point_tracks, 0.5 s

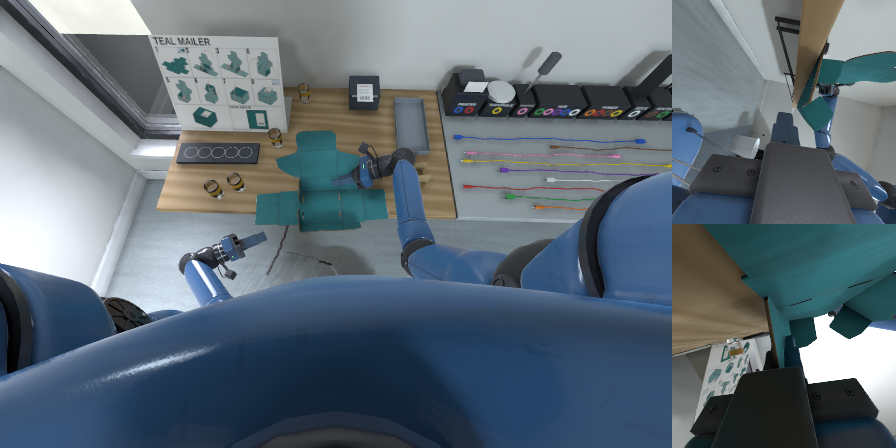R 2 -148 844, -89 20 41, -2 89 -46, 7. L -251 44 847, 87 -37 34, 15 -44 -88, 0. Base. Camera 1562, 0 -37 -93
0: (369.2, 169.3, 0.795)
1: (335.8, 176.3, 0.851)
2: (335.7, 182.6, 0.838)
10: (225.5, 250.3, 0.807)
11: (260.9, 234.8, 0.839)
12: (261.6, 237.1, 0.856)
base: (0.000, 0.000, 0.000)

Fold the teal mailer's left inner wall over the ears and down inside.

0: (368.8, 169.8, 0.797)
1: (335.4, 177.5, 0.851)
2: (335.3, 182.2, 0.842)
10: (223.3, 234.6, 0.801)
11: (259.2, 219.8, 0.831)
12: (259.9, 222.6, 0.850)
